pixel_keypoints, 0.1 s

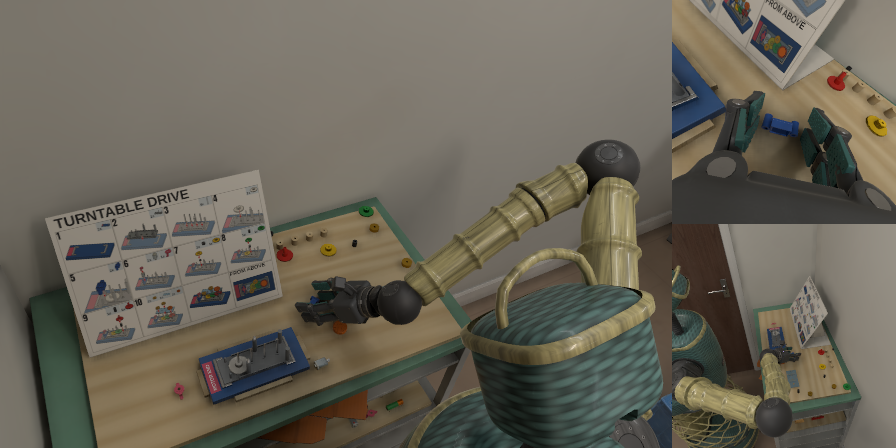R -49 172 1245, -75 8 65, 49 -59 64, 59. Camera 1059, 8 -70 -71

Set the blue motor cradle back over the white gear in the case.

R519614500470629504484599497
